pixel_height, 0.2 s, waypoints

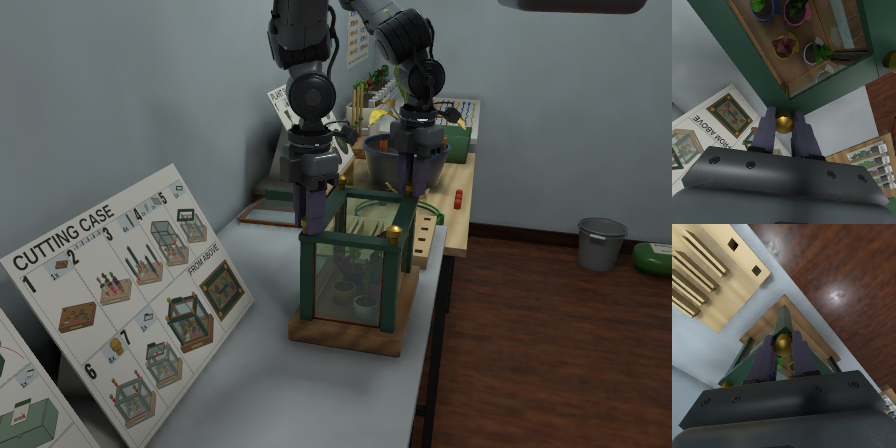R 156 362 1080, -1 100 0, 69 0 -72, 25. L -34 364 890, 0 100 0, 56 0 -83, 25. Base. Camera 571, 1 38 93, 100 -3 0

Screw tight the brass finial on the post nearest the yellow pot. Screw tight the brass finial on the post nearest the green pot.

R411186209500500500517 L308220210500501500517 B500500500
